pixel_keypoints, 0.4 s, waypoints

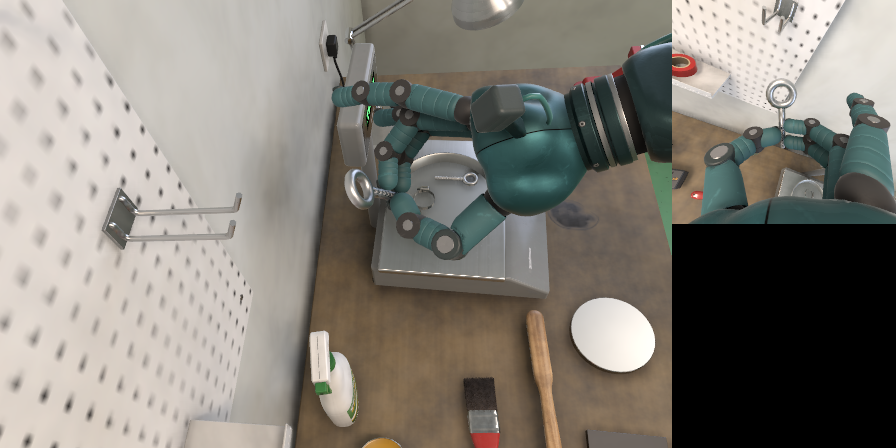R 43 -25 429, -82 25 50, -18 -96 19, 2, tips 0 -13 128, 35 78 145, 12 7 131, -12 7 130, -35 78 145. Camera 985, -14 -52 -84

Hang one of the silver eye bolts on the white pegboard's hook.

R660391419498478393496447403t500503499i500501499m500497498r500496498l500501499
